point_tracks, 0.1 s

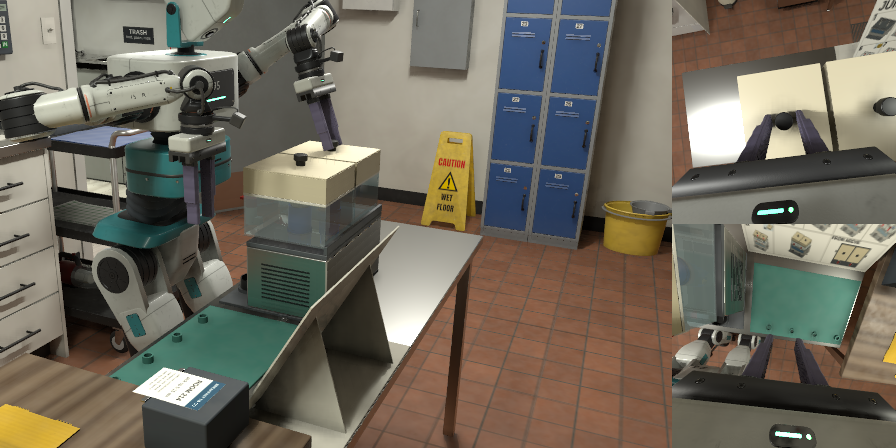R -269 -19 1334, -2 95 32, -38 28 -88, 40. L -10 -199 1651, 29 94 18, -39 29 -87, 45. Base. Camera 687, 3 -95 -32
0: (197.6, 154.3, 1.296)
1: (208.4, 209.3, 1.361)
2: (191.5, 217.5, 1.307)
10: (316.9, 94.8, 1.629)
11: (325.8, 144.7, 1.623)
12: (336.2, 139.9, 1.680)
base: (0.000, 0.000, 0.000)

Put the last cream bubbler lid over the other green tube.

10: (316.9, 92.3, 1.628)
11: (325.8, 142.2, 1.621)
12: (336.3, 137.5, 1.678)
